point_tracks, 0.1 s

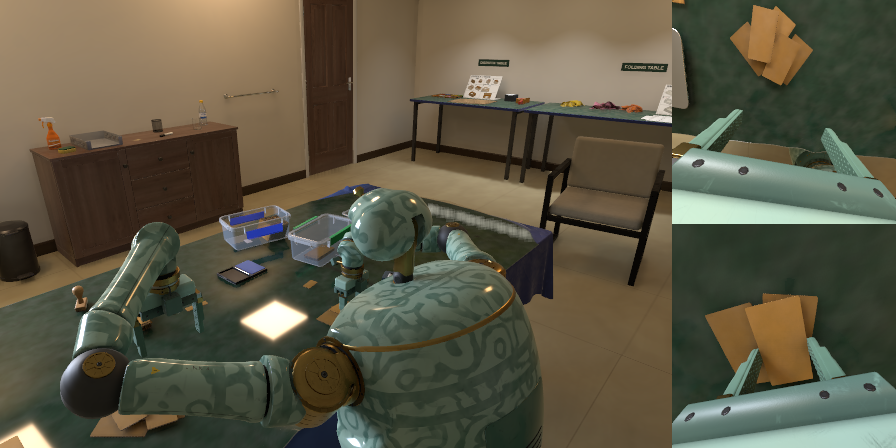R 47 263 1425, -1 94 34, 64 -25 73, 63. L -335 232 948, 1 93 38, 75 -26 61, 110. Base. Camera 800, -1 -93 -38
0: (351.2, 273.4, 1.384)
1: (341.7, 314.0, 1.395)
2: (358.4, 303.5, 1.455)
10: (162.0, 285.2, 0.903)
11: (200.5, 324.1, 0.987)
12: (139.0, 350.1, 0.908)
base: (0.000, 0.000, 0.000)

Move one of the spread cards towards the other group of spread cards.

0: (348.2, 270.5, 1.370)
1: (339.0, 311.1, 1.384)
2: (355.0, 301.2, 1.440)
10: (162.0, 285.3, 0.903)
11: (200.5, 324.2, 0.988)
12: (139.0, 350.2, 0.908)
